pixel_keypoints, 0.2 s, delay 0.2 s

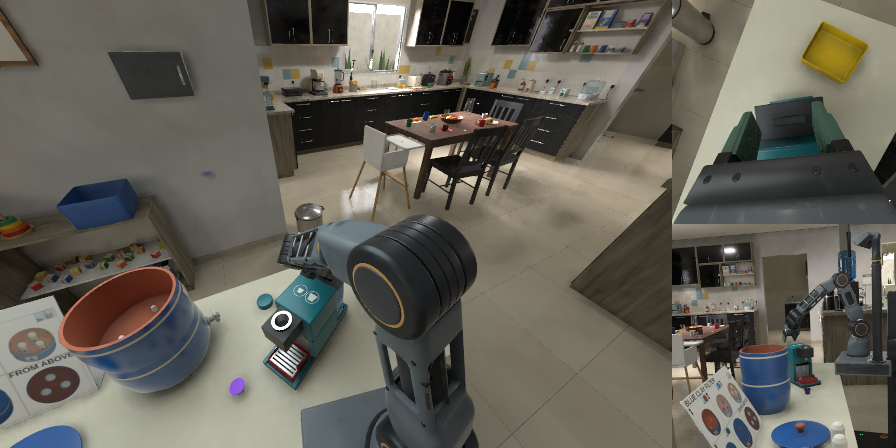R -37 129 690, 31 33 89, 85 32 -42, 64. Base. Camera 781, 0 -79 -62

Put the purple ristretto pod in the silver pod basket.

R443553449449554459474565474 B500500500
